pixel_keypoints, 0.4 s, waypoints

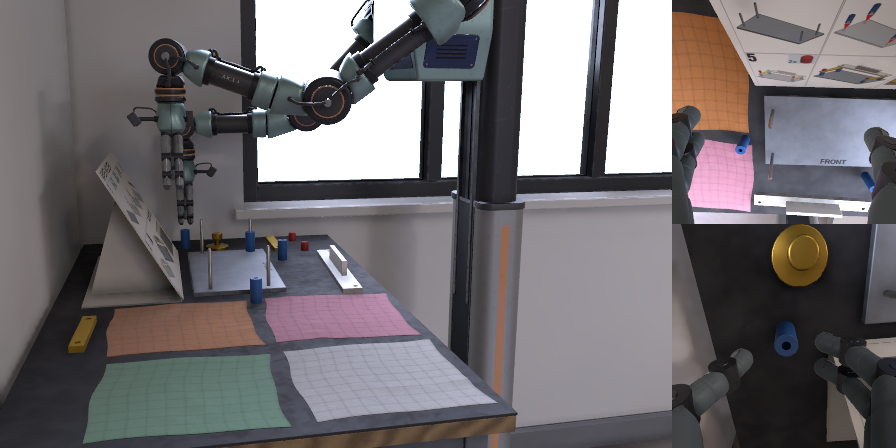R -393 -21 1844, 0 98 19, 21 18 -96, 50, tips 0 -34 145, 12 33 147, -12 33 147. L -325 -94 1411, -1 98 19, -22 -19 96, 126, tips 0 75 145, 12 -74 147, -12 -74 147. Base. Camera 426, 1 -98 -19

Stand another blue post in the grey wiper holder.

R348424501350488499350494504t500505500i500495500m500495500 L336339500 B500500500
